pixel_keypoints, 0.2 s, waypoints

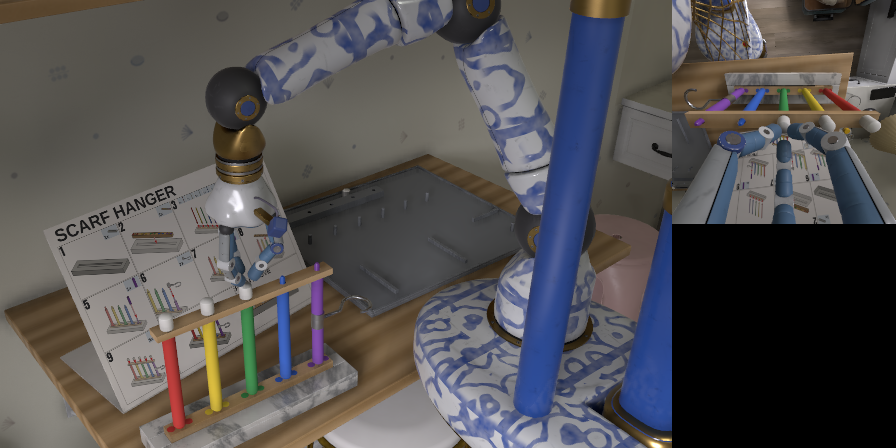R -125 64 1052, -2 86 51, -99 3 -10, 10, tips 0 -12 147, 11 7 147, -12 7 147. Base. Camera 834, 0 -87 -49

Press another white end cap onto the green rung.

R405456501416570501400571502t500505500i495497500m504497500 B500500500
